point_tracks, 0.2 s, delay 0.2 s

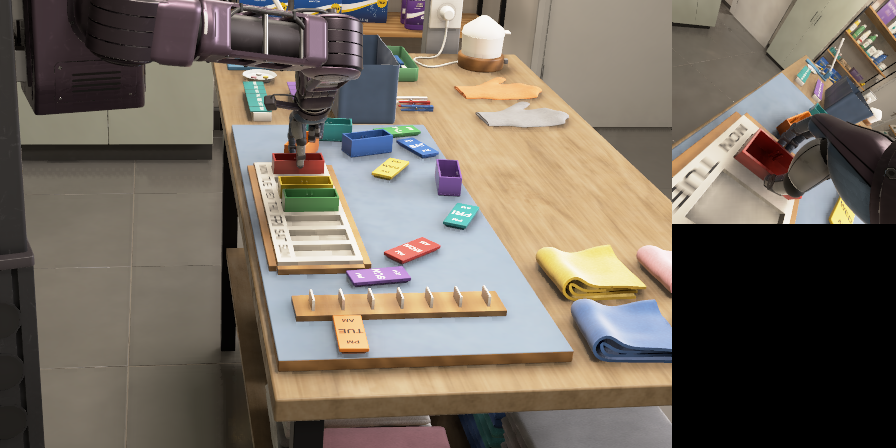R -67 -121 2008, -5 91 41, -15 -41 90, 35, tips 13 15 104, 21 62 105, 6 63 105, -8 35 47, -18 35 42. Base. Camera 773, 5 -91 -41
0: (300.5, 91.3, 1.959)
1: (299.7, 161.1, 1.983)
2: (296.0, 150.2, 2.033)
3: (0.013, 0.015, 0.104)
4: (0.021, 0.062, 0.105)
5: (0.006, 0.063, 0.105)
6: (-0.008, 0.035, 0.047)
7: (-0.018, 0.035, 0.042)
base: (0.000, 0.000, 0.000)

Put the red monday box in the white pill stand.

0: (300.2, 91.4, 1.959)
1: (299.5, 161.4, 1.982)
2: (295.7, 150.0, 2.033)
3: (0.013, 0.013, 0.104)
4: (0.020, 0.065, 0.105)
5: (0.006, 0.065, 0.105)
